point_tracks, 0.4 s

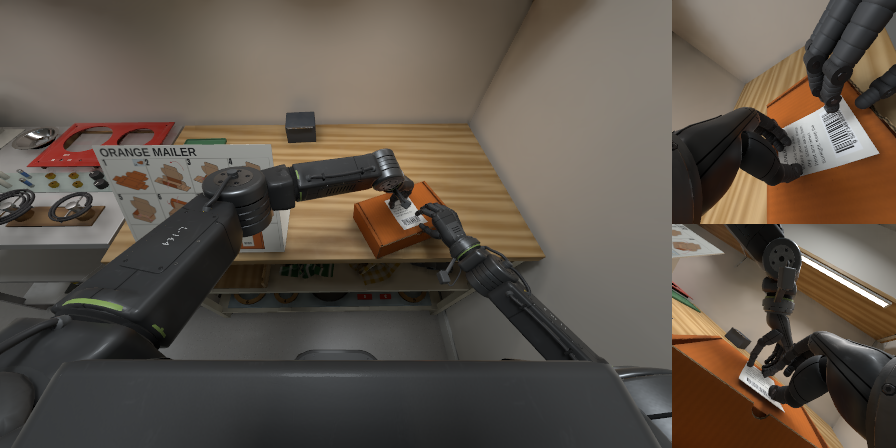R 226 -11 595, -31 -18 93, -26 -93 -27, 21, tips 12 22 104, 18 56 105, 3 56 105, -11 56 102, -23 58 92. L 180 -65 660, -2 53 85, -77 53 -35, 27, tips 14 -18 105, 18 -57 105, 3 -57 105, -10 -59 102, -23 -61 91. Base. Head 0 56. Camera 1457, 0 -56 -83
0: (457.2, 227.9, 0.483)
1: (421.4, 225.8, 0.600)
2: (419.0, 211.4, 0.589)
3: (0.012, 0.022, 0.104)
4: (0.018, 0.056, 0.105)
5: (0.003, 0.056, 0.105)
6: (-0.011, 0.056, 0.102)
7: (-0.023, 0.058, 0.092)
10: (408.4, 171.4, 0.558)
11: (390.7, 204.8, 0.652)
12: (401.4, 197.0, 0.668)
13: (0.014, -0.018, 0.105)
14: (0.018, -0.057, 0.105)
15: (0.003, -0.057, 0.105)
16: (-0.010, -0.059, 0.102)
17: (-0.023, -0.061, 0.091)
base: (0.000, 0.000, 0.000)
head: (0.002, 0.977)

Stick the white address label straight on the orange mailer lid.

0: (457.1, 227.7, 0.485)
1: (421.4, 225.8, 0.602)
2: (419.0, 211.3, 0.591)
4: (0.018, 0.055, 0.105)
7: (-0.023, 0.059, 0.092)
10: (406.9, 173.7, 0.566)
11: (389.6, 206.1, 0.661)
12: (399.7, 198.7, 0.676)
13: (0.013, -0.020, 0.105)
14: (0.018, -0.059, 0.105)
15: (0.003, -0.059, 0.105)
